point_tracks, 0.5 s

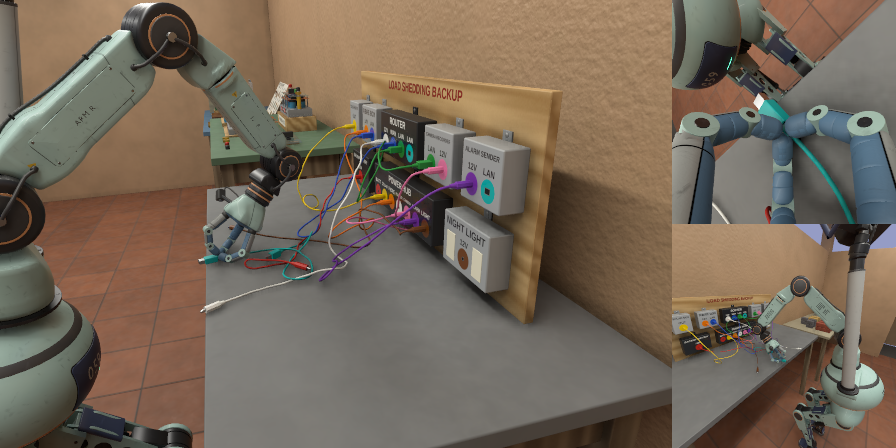R -260 73 1010, -55 83 -3, 68 47 56, 6, tips 0 -10 131, 10 4 132, -10 4 132. Base. Camera 424, -4 -93 -35
0: (247.0, 210.5, 1.013)
1: (211.7, 253.6, 1.003)
2: (221.4, 258.6, 1.017)
3: (0.000, -0.010, 0.131)
4: (0.010, 0.004, 0.132)
5: (-0.010, 0.004, 0.132)
base: (0.000, 0.000, 0.000)

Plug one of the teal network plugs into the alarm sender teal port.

0: (245.6, 201.1, 1.005)
1: (211.0, 245.0, 0.996)
2: (218.6, 249.0, 1.007)
3: (0.000, -0.008, 0.131)
4: (0.005, 0.003, 0.130)
5: (-0.004, 0.003, 0.130)
